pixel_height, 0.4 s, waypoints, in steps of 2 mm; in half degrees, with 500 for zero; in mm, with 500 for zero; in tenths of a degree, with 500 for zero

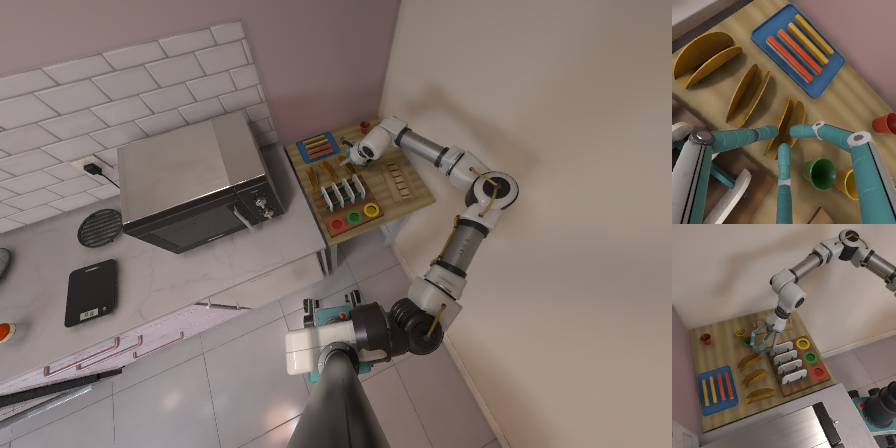R 49 813 649, -26 85 47, 80 -8 59, 15, tips 0 -14 199, 12 7 199, -12 8 200. Base. Camera 1813, 0 92 38, 100 0 0

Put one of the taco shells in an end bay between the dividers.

R342157484503490498501t500499500i501500500m500500500 B500500500
